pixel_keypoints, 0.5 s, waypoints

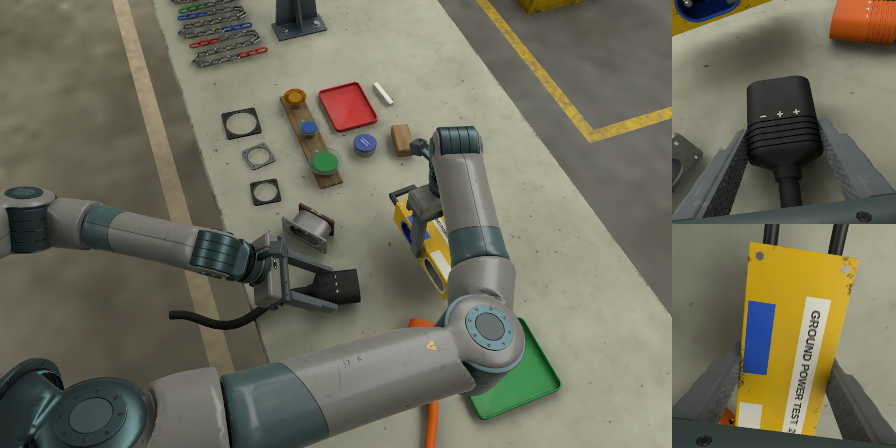R 195 36 1107, 2 60 80, 91 -35 24, 75. L -17 127 1109, 71 30 64, 12 84 -53, 69. Camera 1032, 2 -53 -84

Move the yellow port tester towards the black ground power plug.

R565481521538541526579534512 L443573499493622502488568497
